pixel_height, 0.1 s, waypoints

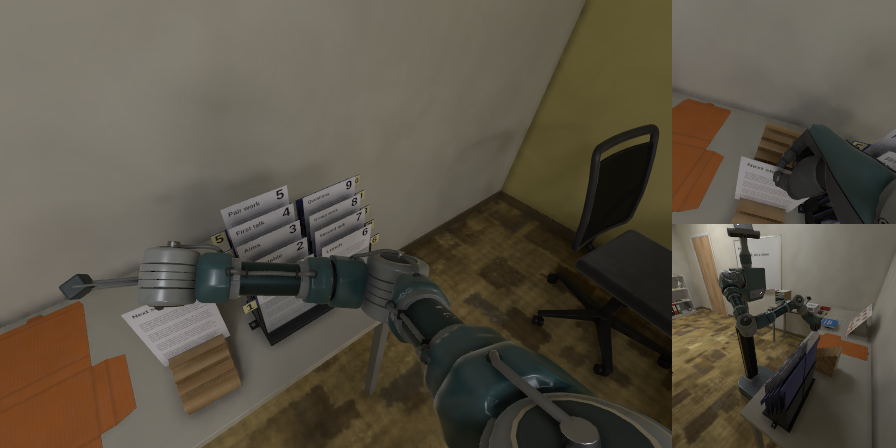R -329 504 329, -31 95 -6, -37 -6 93, 0, tips 15 37 124, 16 56 126, 7 43 74, -10 40 65, -21 39 59. Base. Camera 770, 0 69 73, 100 0 0

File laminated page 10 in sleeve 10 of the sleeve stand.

R159299266500500499500t500503500i501496500m500500500r500500500l500501499 B500500500
